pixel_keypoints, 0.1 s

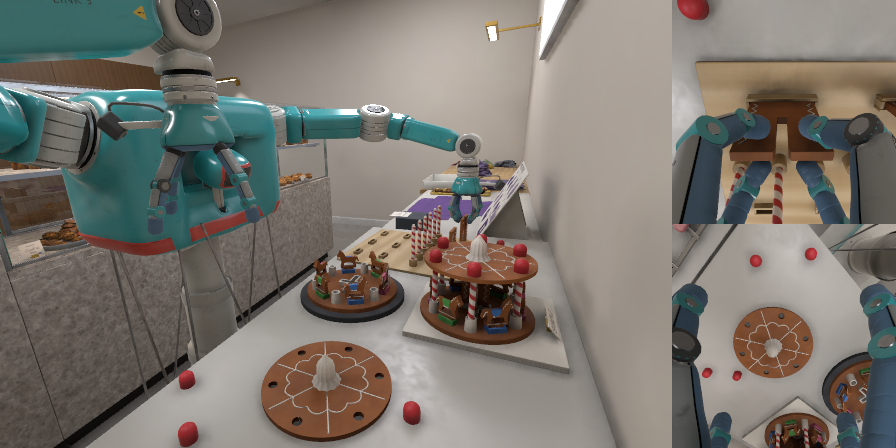R -163 -18 423, 5 96 26, 46 -26 85, 126, tips 0 -73 123, 72 0 123, 0 72 123, -72 0 123. L 388 -17 999, 4 96 26, 22 25 -94, 33, tips 0 23 122, 22 0 122, 0 -23 122, -22 0 122. Base. Camera 1224, -5 -96 -27

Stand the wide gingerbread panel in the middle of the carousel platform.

R357330500 L629438504631499508623494500t500499500i498500500m500501500r502500500 B500500500
